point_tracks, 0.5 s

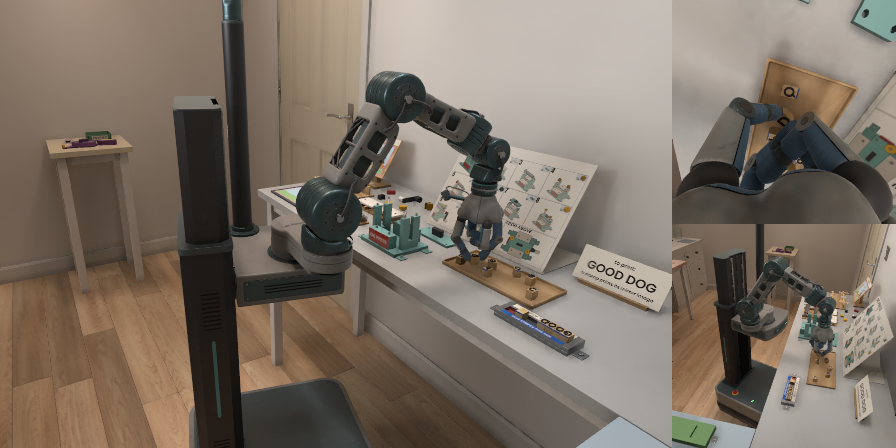R 350 75 1179, -2 94 35, 99 -1 10, 18, tips 0 -18 157, -23 0 94, 0 19 158, 16 0 122. Base. Camera 528, 2 -93 -36
0: (480.1, 207.7, 1.137)
1: (466.5, 252.9, 1.177)
2: (480.9, 252.6, 1.181)
3: (0.000, -0.018, 0.157)
4: (-0.023, 0.000, 0.094)
5: (0.000, 0.019, 0.158)
6: (0.016, 0.000, 0.122)
base: (0.000, 0.000, 0.000)

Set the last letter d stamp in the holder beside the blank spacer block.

0: (494.5, 200.9, 1.061)
1: (482.4, 249.6, 1.102)
2: (491.3, 248.9, 1.107)
3: (0.000, -0.013, 0.155)
4: (-0.023, 0.000, 0.098)
5: (0.000, 0.010, 0.154)
6: (0.025, 0.000, 0.106)
